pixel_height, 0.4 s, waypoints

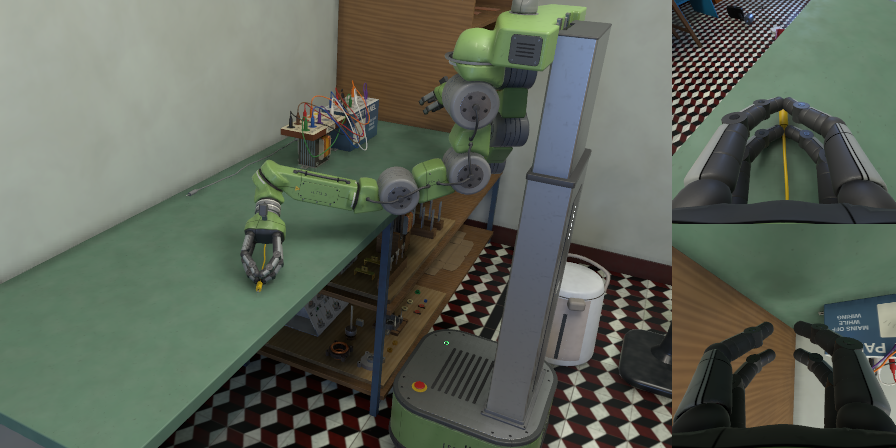R 356 605 2218, -44 62 65, -79 7 -61, 22, tips 18 -19 147, 18 19 147, -18 19 147, -18 -19 147. L -147 715 1185, -4 57 -82, -100 0 5, 0, tips 18 5 147, 18 -7 148, -18 -7 146, -18 9 146. Base. Camera 742, 1 44 90, 100 -3 0

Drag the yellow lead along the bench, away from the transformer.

R428105136500500500501i500500500m500500500r500500500 L258275026500500500522t500514500i500488499m500487500r500512500 B500500500
